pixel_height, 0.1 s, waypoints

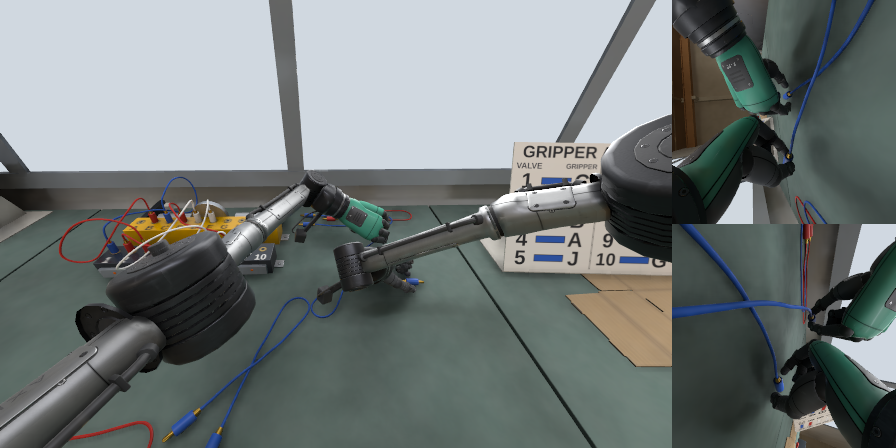R 166 414 369, 75 66 -2, 2 1 100, 17, tips 15 24 124, 15 69 125, 7 44 74, -10 40 67, -22 39 59. L 115 380 483, 54 67 51, -69 0 72, 2, tips 15 -35 125, 15 -60 126, 7 -45 64, -10 -43 57, -21 -42 52. Base. Camera 429, 1 58 81, 100 -1 0

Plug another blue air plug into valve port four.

R407280010500501501501t500499500i500500500m500500499r500500499l500500500 L379235049500499500498t501491497i501508497m500500499r500500500l500500500 B500500500
